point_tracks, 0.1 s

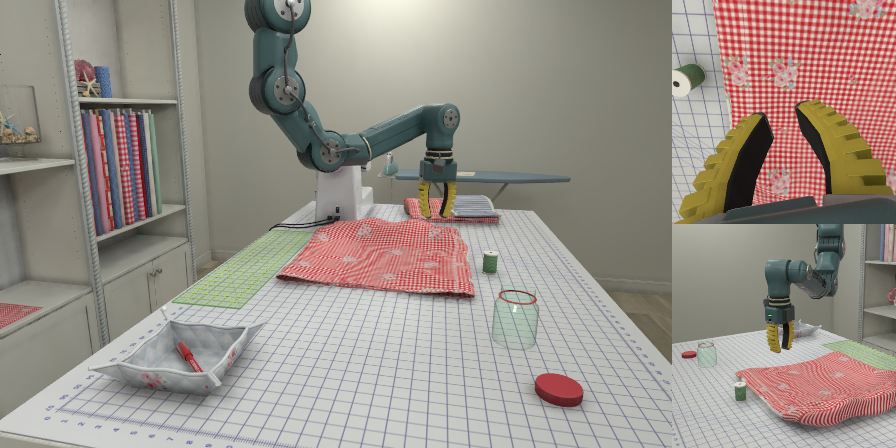R 246 -22 1144, -1 97 24, -100 1 -7, 25. Base. Camera 392, 0 -97 -24
0: (437.1, 165.3, 1.116)
1: (443.2, 213.8, 1.146)
2: (425.4, 214.0, 1.143)
base: (0.000, 0.000, 0.000)

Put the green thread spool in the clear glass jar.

0: (438.0, 165.1, 1.115)
1: (444.0, 213.6, 1.145)
2: (426.5, 213.8, 1.142)
base: (0.029, 0.000, 0.000)
